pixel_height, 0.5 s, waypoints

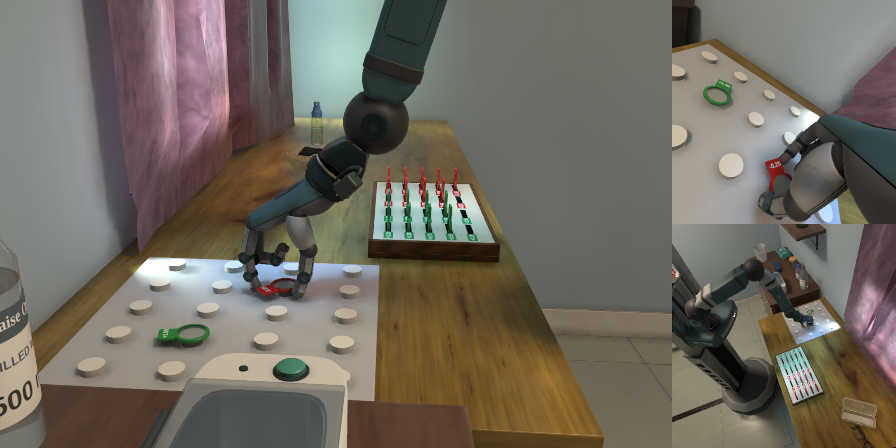R -73 331 721, -3 99 -11, -96 0 28, 26, tips 15 19 124, 15 75 126, 6 44 74. Base. Camera 354, 0 33 94, 100 0 0

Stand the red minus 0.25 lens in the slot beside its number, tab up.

R280282024567418507501t500500500i500500500m501499500
